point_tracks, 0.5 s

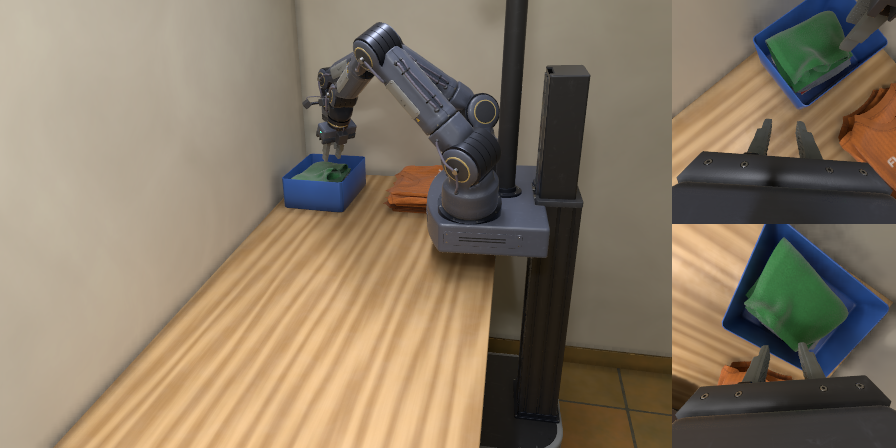R -6 -277 2061, 5 91 42, -31 -38 87, 41. L -13 -213 1872, -15 69 71, 88 -24 42, 34. Base. Camera 809, -5 -91 -41
0: (331.6, 107.5, 2.010)
1: (336.1, 144.5, 2.034)
2: (330.7, 139.8, 2.087)
10: (336.7, 123.3, 1.787)
11: (338.5, 152.8, 1.883)
12: (323.2, 156.1, 1.860)
base: (0.000, 0.000, 0.000)

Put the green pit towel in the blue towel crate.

0: (335.0, 111.0, 2.035)
1: (336.4, 147.9, 2.056)
2: (337.3, 142.4, 2.114)
10: (336.7, 123.4, 1.787)
11: (338.5, 152.8, 1.883)
12: (323.2, 156.2, 1.860)
